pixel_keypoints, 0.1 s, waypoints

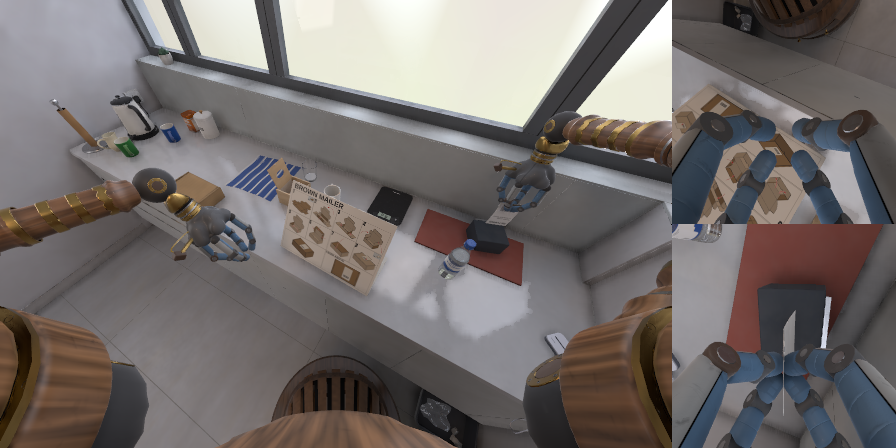R 642 -64 828, -4 76 64, 83 -33 45, 4, tips 0 -12 175, 11 -1 175, 0 11 174, -12 0 174. L -289 86 701, 49 63 60, -76 65 -6, 30, tips 0 25 179, 25 0 179, 0 -25 179, -24 0 179. Base. Head 0 52. Camera 827, 0 -62 -79

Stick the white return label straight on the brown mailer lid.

R697421466675467475677465469t500504498i490500495m500491495r506500497 L376504500402546500412533499t500500500i500500500m500499500r500500500 B500500500
